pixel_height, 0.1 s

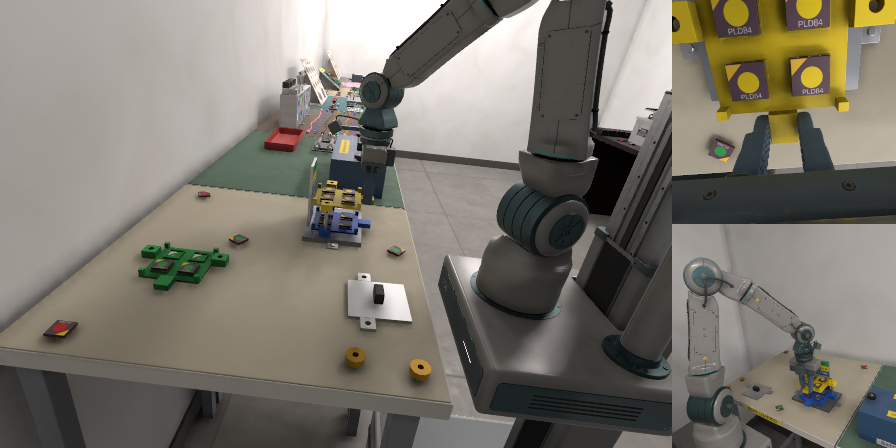R 99 308 804, 0 100 0, 6 0 100, 23. Camera 393, 4 43 90, 100 -10 0

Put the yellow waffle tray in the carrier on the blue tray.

R366197082500500501492
